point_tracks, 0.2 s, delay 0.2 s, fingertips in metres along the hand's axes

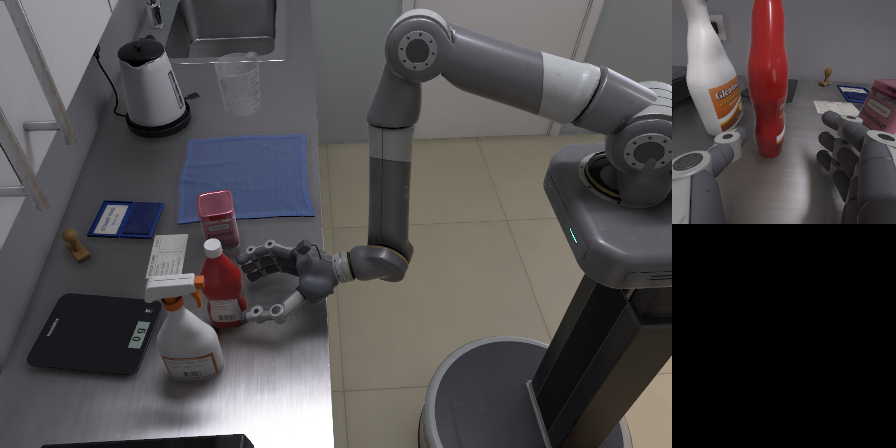R -167 131 1130, -96 25 14, -9 -72 69, 96, tips 0 -61 176, 30 58 179, 0 58 179, -30 60 178. Camera 963, -1 -69 -72
0: (308.7, 274.9, 1.113)
1: (250.8, 313.1, 1.090)
2: (251.6, 266.7, 1.169)
3 thumb: (0.000, -0.061, 0.176)
4 index: (0.030, 0.058, 0.179)
5 middle: (0.000, 0.058, 0.179)
6 ring: (-0.030, 0.060, 0.178)

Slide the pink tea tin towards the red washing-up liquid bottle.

0: (316.2, 238.2, 1.175)
1: (263.3, 276.9, 1.145)
2: (260.2, 233.4, 1.228)
3 thumb: (0.000, -0.064, 0.176)
4 index: (0.030, 0.061, 0.178)
5 middle: (0.000, 0.061, 0.178)
6 ring: (-0.030, 0.061, 0.178)
